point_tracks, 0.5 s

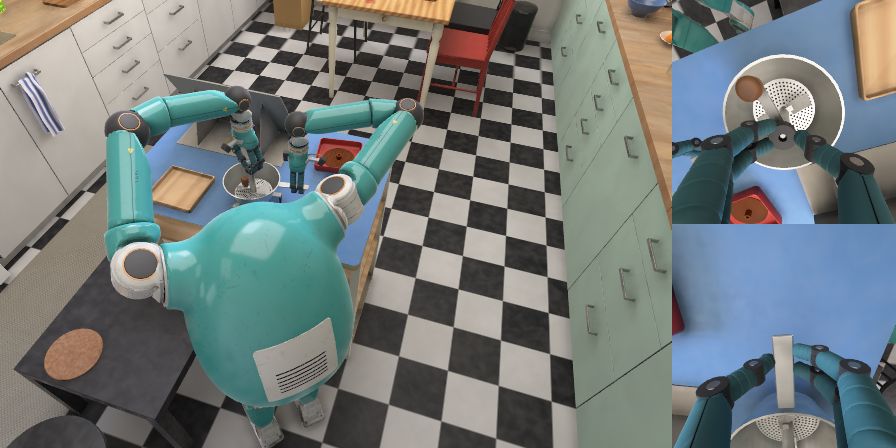R -116 -123 1346, -4 65 76, -13 75 -65, 17, tips 0 -18 145, 12 17 145, -12 17 146. L -269 -179 1312, -3 66 75, -78 -48 39, 19, tips 0 19 145, 12 -16 147, -12 -18 146. Base. Camera 1031, 3 -65 -76
0: (297.7, 155.4, 1.254)
1: (299.7, 180.4, 1.358)
2: (297.6, 188.5, 1.334)
3: (0.000, -0.018, 0.145)
4: (0.012, 0.017, 0.145)
5: (-0.012, 0.017, 0.146)
10: (242.6, 133.5, 1.221)
11: (243.6, 162.4, 1.319)
12: (252.5, 167.9, 1.304)
13: (0.000, 0.019, 0.145)
14: (0.012, -0.016, 0.147)
15: (-0.012, -0.018, 0.146)
base: (0.000, 0.000, 0.000)

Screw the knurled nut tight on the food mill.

0: (297.7, 155.5, 1.254)
1: (299.2, 182.0, 1.353)
2: (298.0, 187.0, 1.338)
3: (0.000, -0.006, 0.140)
4: (0.012, 0.007, 0.141)
5: (-0.012, 0.009, 0.144)
10: (243.1, 133.4, 1.222)
11: (249.9, 162.3, 1.321)
12: (247.2, 167.3, 1.305)
13: (0.000, -0.012, 0.128)
14: (0.012, 0.009, 0.135)
15: (-0.012, 0.007, 0.135)
